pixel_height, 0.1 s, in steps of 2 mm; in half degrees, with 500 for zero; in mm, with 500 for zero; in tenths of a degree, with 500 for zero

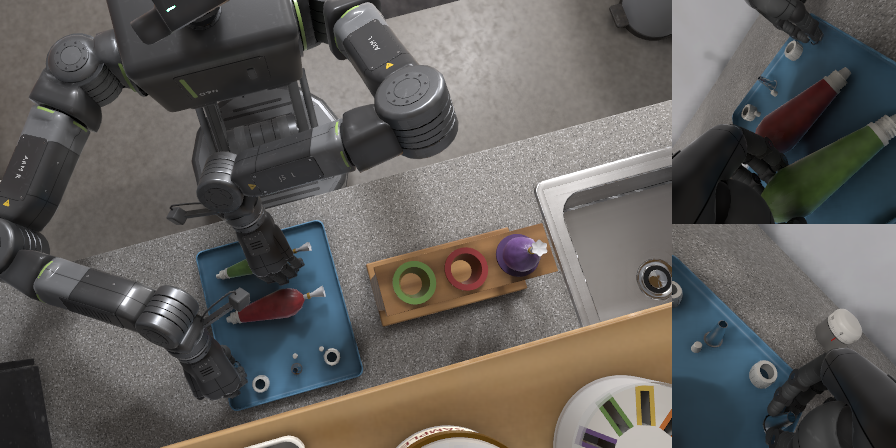R -193 968 -91, 0 100 0, 43 0 -90, 7, tips 15 36 124, 24 59 125, 6 59 125, -10 40 64, -21 39 58. L -117 960 106, 23 97 7, -27 -1 96, 32, tips 15 -24 123, 22 -73 125, 4 -69 125, -12 -67 122, -28 -69 109. Base. Camera 1913, -1 99 17, 100 1 0

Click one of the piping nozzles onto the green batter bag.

R226364495500501496493t501510497i499494498m500495498r500500497l501500497 L275254498498501504484t504466487i499523493m500513495r500500500l500500500 B500500500
